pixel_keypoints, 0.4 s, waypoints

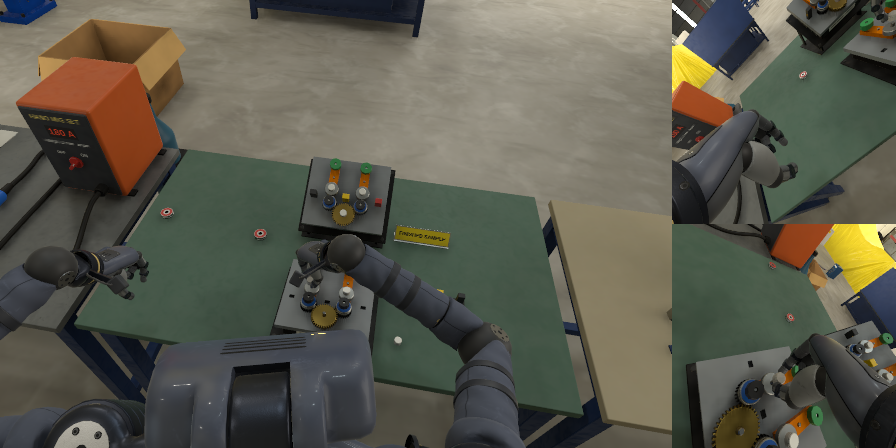R -60 129 988, -4 67 74, -58 -61 53, 5, tips 15 32 124, 16 59 125, 7 45 62, -10 43 56, -22 41 51. L -427 132 891, -4 67 75, -30 70 -65, 17, tips 15 -25 125, 15 -69 126, 7 -43 74, -10 -40 66, -21 -39 59. Base. Camera 938, 4 -67 -74

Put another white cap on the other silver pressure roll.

R474534503477585505472577501t501512496i502488495m500500500r500500500l500500500 L281539499295603497307578502t500500500i501500500m500500500r500500500l500499499 B500500500
